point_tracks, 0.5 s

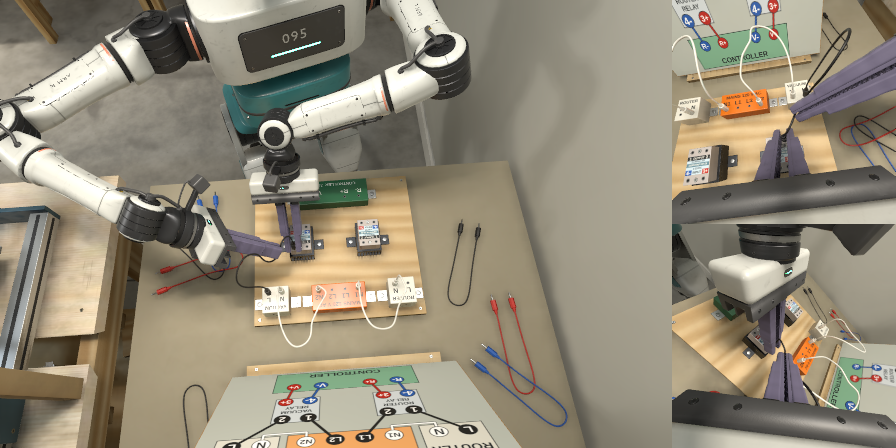R -125 53 853, 72 23 65, 48 52 -71, 2. L -91 44 907, 5 83 56, -100 7 0, 11. Base. Camera 930, -2 -40 -91
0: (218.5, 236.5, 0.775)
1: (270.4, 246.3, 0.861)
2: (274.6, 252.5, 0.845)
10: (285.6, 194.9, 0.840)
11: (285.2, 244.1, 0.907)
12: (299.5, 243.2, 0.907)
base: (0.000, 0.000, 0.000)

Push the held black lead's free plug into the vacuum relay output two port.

0: (217.6, 236.4, 0.774)
1: (268.5, 244.4, 0.865)
2: (275.0, 254.3, 0.840)
10: (285.7, 194.7, 0.839)
11: (281.7, 244.2, 0.907)
12: (303.2, 242.8, 0.907)
